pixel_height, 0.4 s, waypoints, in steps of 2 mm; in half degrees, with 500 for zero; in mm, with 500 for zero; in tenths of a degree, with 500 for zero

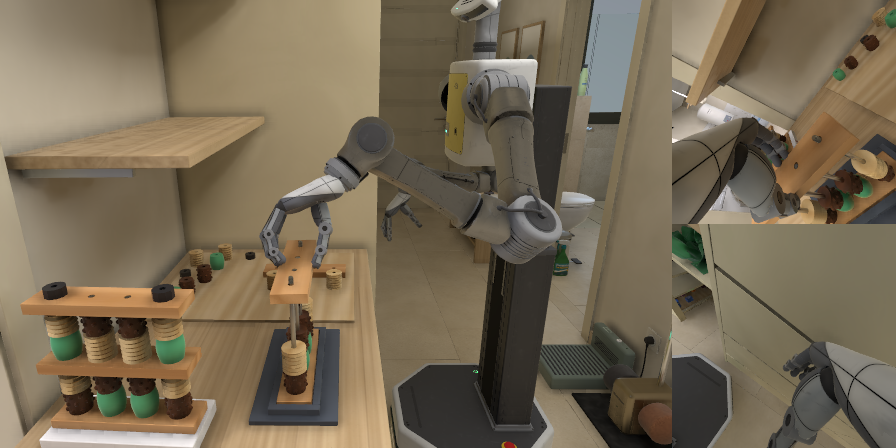R 249 558 1602, 38 93 0, -93 38 0, 104, tips 9 -10 133, 25 112 135, 7 113 135, -11 113 131. L -69 296 714, -8 93 -35, 100 9 0, 48, tips 13 -19 134, 25 -85 136, 6 -82 135, -11 -74 131. Base. Camera 1400, 0 31 95, 100 1 0

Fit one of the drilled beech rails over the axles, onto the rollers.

R403230421i500500500m500500500r500500500 L297261548500499499485t504469492i498521496m500509497r500501500 B500500500
